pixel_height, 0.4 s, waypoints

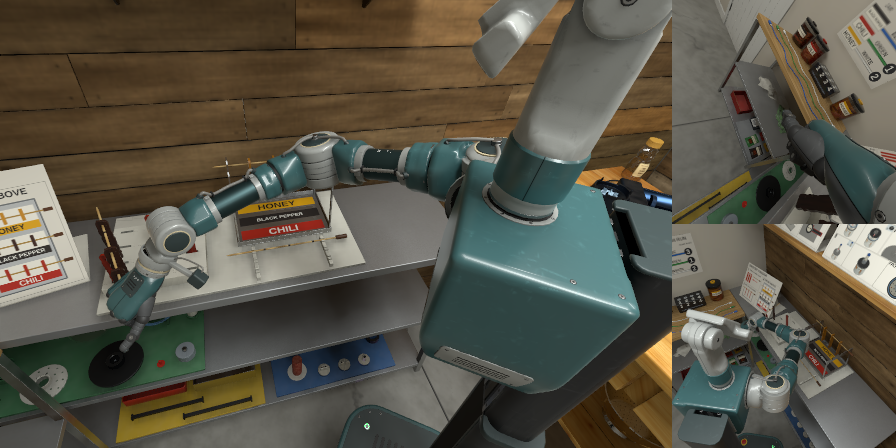R -343 655 398, -10 99 10, -63 1 -77, 0, tips 54 100 78, 23 47 56, 5 45 53, -12 42 47, -29 43 47. Base. Camera 760, 4 67 74, 100 -7 0

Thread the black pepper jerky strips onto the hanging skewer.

R143321110502500502500t500499500i500502499m500502499r499501500l500501500 B500500500
